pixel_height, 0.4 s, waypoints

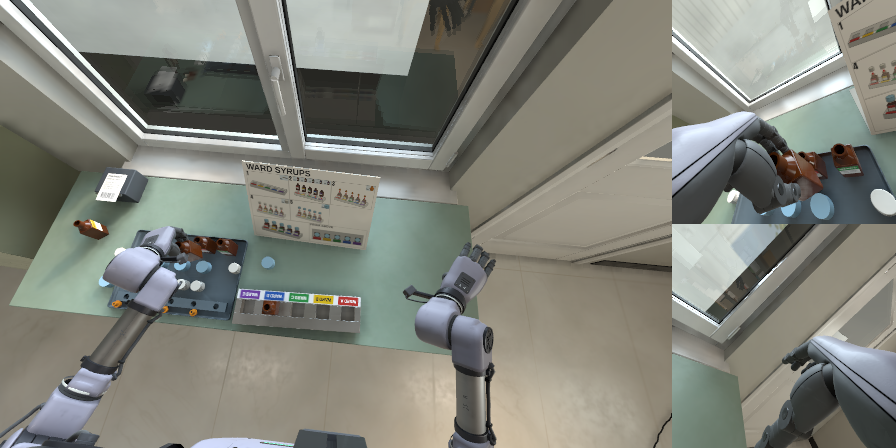R 325 671 142, 42 85 33, 49 -51 70, 96, tips 15 -12 123, 26 105 124, 5 106 125, -16 106 122, -40 102 103. L -449 727 207, -1 100 -1, 32 0 -95, 36, tips 15 -21 124, 23 -72 125, 5 -73 125, -12 -43 56, -28 -40 51. Base. Camera 916, 0 93 36, 100 0 0

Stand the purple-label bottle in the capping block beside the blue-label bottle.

R458265244500500500500 L204262168499589499485t504472492i499514497m500513496r500499499l500499500 B500500500
